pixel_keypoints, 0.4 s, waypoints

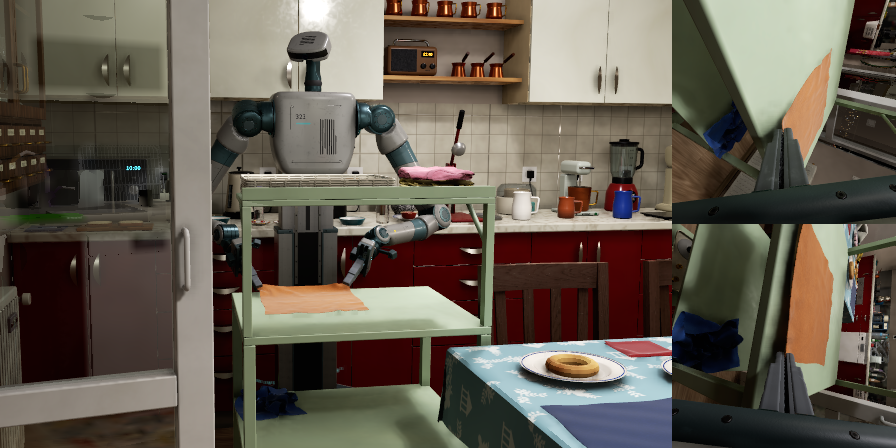R -247 194 2380, 47 61 -63, 12 -76 -64, 2. L 35 190 2438, -42 55 -72, 12 -76 -65, 2. Base. Camera 1301, 1 -99 -12

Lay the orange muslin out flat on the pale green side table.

R406553499421595501421584497 L524553499510580497509591501 B500500500
